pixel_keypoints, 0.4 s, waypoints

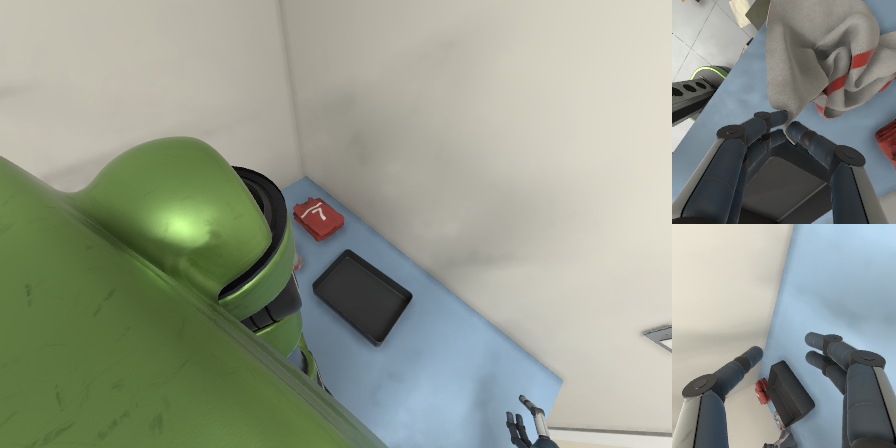R 483 490 645, 18 -27 94, -12 95 30, 46, tips 0 -32 145, 12 31 147, -12 31 147. L -207 177 945, 0 61 79, 17 -78 60, 0, tips 0 12 144, 12 -5 146, -12 -4 146. Base. Head 48 52. Camera 1823, 0 -62 -79

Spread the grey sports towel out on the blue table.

R710855500685765502677788498t500500500i500500500m500500500 L437535473444558475443564475t500472484i500523486m500522487 E499500
